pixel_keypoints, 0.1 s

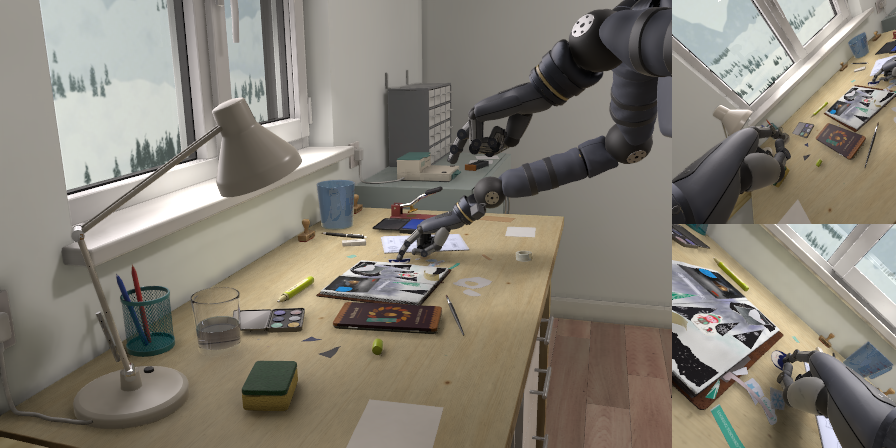R 216 90 1579, -17 94 29, -96 -23 18, 0, tips 33 78 94, 29 111 121, 5 40 64, -10 37 59, -22 37 54. L 215 -74 928, -13 93 35, 82 30 -49, 0, tips 32 -78 95, 29 -110 121, 5 -40 64, -10 -38 59, -22 -37 55. Camera 474, -4 -97 -24

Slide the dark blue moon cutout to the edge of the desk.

R599483506593556505585553505t500500500i499497501m500500500r500500500l500500500 L671292501t500500500i500500500m500500501r500500500l500500500
